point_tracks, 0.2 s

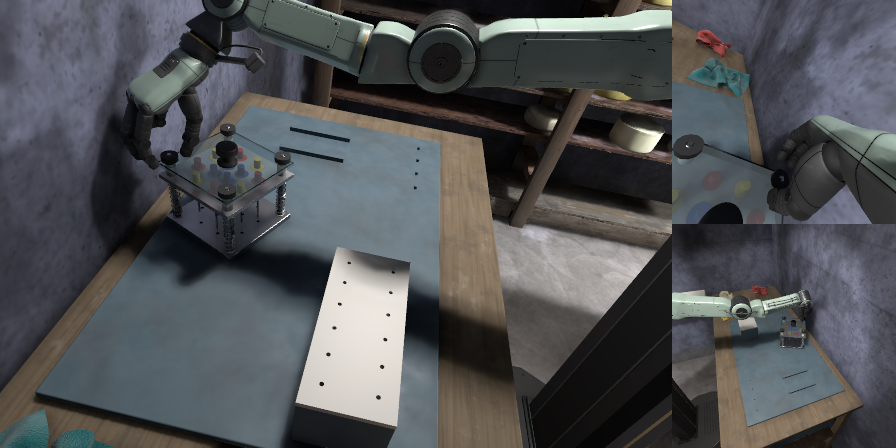R -286 -123 763, -17 77 62, -75 31 -59, 43, tips 20 25 148, 31 87 150, 8 87 149, -14 48 80. Base. Camera 1493, 12 -75 -66
0: (162.4, 83.6, 0.689)
1: (184.5, 147.3, 0.781)
2: (148.9, 155.1, 0.745)
3: (0.020, 0.025, 0.148)
4: (0.031, 0.087, 0.150)
5: (0.008, 0.087, 0.149)
6: (-0.014, 0.048, 0.080)
base: (0.000, 0.000, 0.000)

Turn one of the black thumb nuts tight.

0: (162.5, 84.1, 0.689)
1: (184.0, 147.9, 0.781)
2: (149.3, 155.4, 0.745)
3: (0.020, 0.027, 0.148)
4: (0.031, 0.085, 0.150)
5: (0.008, 0.086, 0.149)
6: (-0.014, 0.048, 0.079)
base: (0.000, 0.000, -0.001)
